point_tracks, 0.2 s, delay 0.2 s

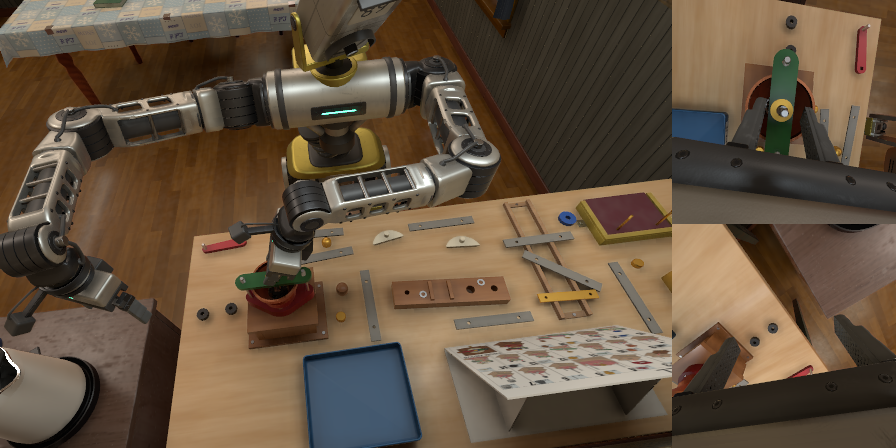R -399 154 652, 4 57 82, -97 -19 18, 107. L -123 85 684, -38 53 76, -1 -82 57, 40. Base. Camera 827, -4 -57 -82
0: (72.8, 278.3, 0.554)
1: (145.6, 315.8, 0.641)
2: (85.9, 299.9, 0.663)
10: (288.3, 235.6, 0.593)
11: (271.8, 253.7, 0.701)
12: (269.0, 281.8, 0.667)
base: (0.000, 0.000, 0.000)

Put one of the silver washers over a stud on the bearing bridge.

0: (73.1, 278.4, 0.554)
1: (145.8, 315.8, 0.641)
2: (86.0, 300.0, 0.664)
10: (335.8, 227.2, 0.592)
11: (316.8, 249.2, 0.701)
12: (316.8, 273.7, 0.671)
